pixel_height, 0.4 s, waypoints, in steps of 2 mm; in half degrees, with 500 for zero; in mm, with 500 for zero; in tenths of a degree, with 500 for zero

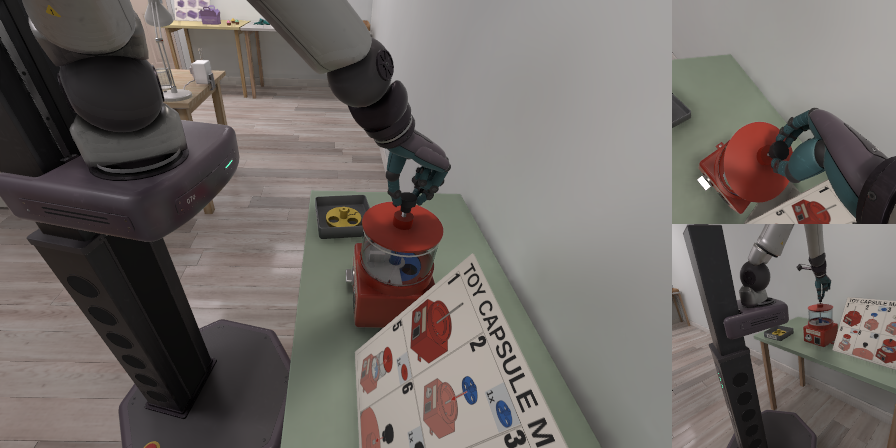R 132 299 464, 0 100 0, 94 0 34, 24, tips 15 26 125, 24 66 126, 6 65 125, -10 43 56, -22 42 51. Base. Camera 1293, 2 61 79, 100 -3 0

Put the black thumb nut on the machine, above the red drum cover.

R406201491500500500485t501513497i499492498m500495498r500500500l501499500
